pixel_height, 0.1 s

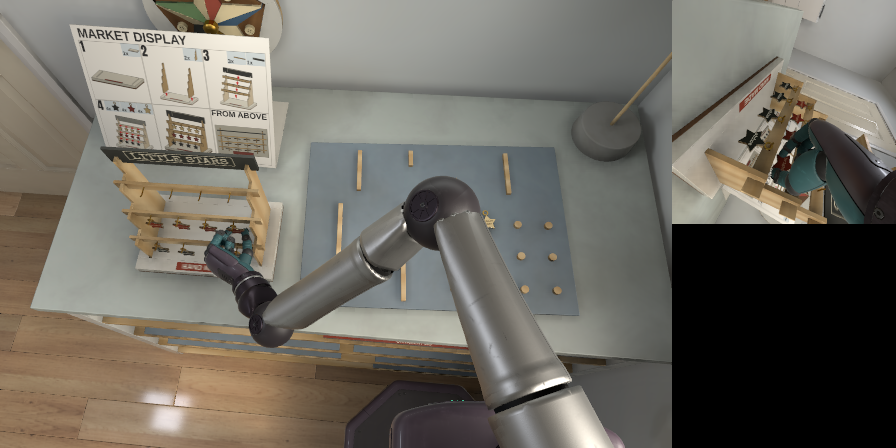R -233 877 347, 8 34 94, -100 0 8, 8, tips 16 30 125, 16 62 126, 7 45 67, -10 42 59, -21 41 53. Base. Camera 988, -3 92 38, 100 4 0

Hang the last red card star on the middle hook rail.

R235232110500500500492t500507499i501494499m500500500r500500500l500500500 B500500500
